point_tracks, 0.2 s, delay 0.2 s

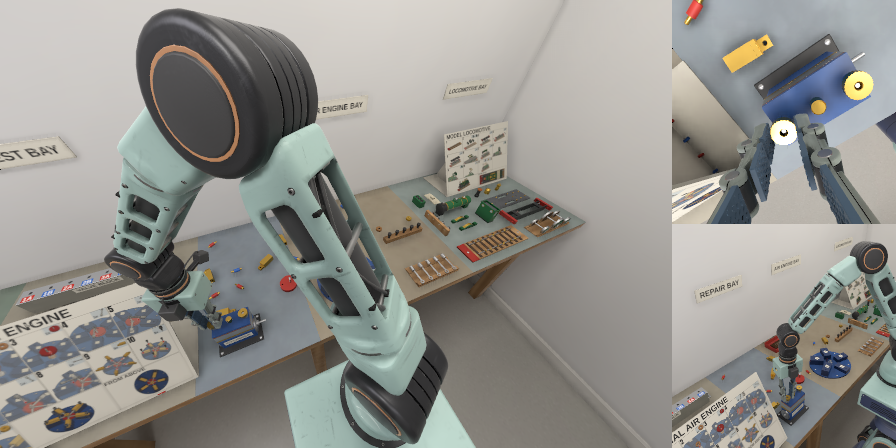R -321 247 568, 0 71 71, 100 -5 6, 23. Base. Camera 714, 0 -70 -71
0: (186.4, 298.1, 0.483)
1: (199.8, 321.1, 0.566)
2: (217.1, 319.8, 0.569)
base: (0.000, 0.000, 0.000)

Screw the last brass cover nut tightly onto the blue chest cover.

0: (186.5, 297.5, 0.484)
1: (204.6, 316.2, 0.575)
2: (212.7, 323.9, 0.562)
